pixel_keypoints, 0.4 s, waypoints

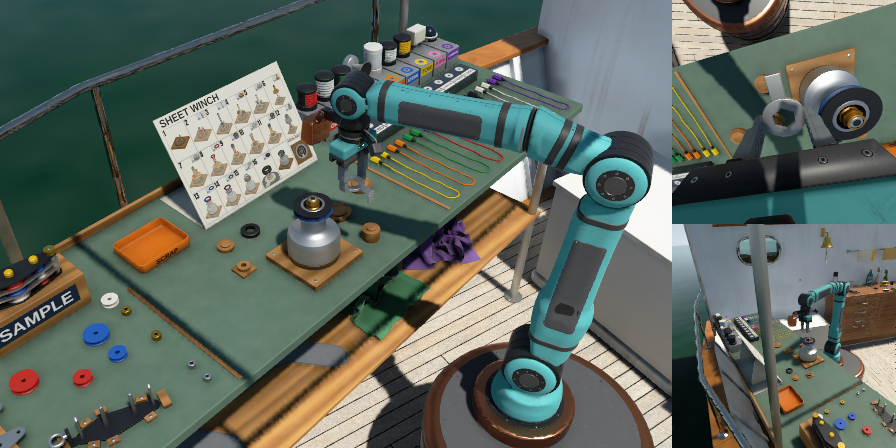R 39 -102 1635, 0 76 65, -67 48 -56, 52. Base. Camera 1168, 0 -77 -64

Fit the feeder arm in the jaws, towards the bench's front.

R479377472490434472471452474 B500500500
